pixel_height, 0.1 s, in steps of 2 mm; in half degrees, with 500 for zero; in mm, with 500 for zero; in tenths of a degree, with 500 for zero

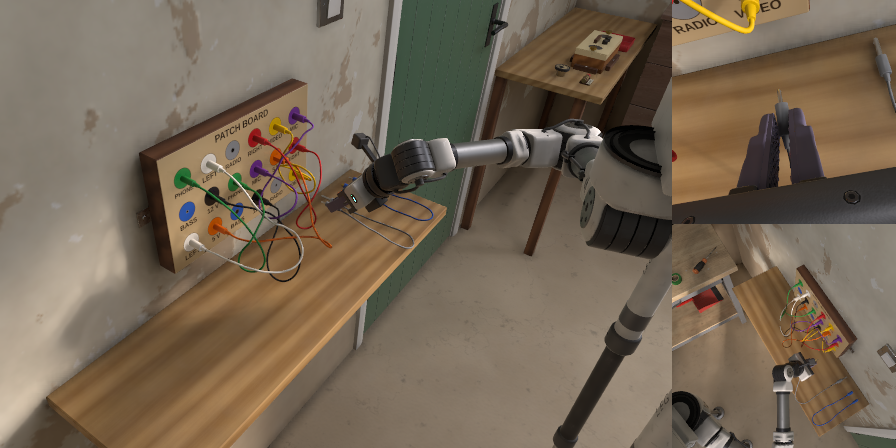R 33 657 932, -57 72 39, 56 0 83, 10. Base. Camera 1608, 3 61 80, 100 -5 0

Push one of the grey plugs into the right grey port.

R320200486500500500490
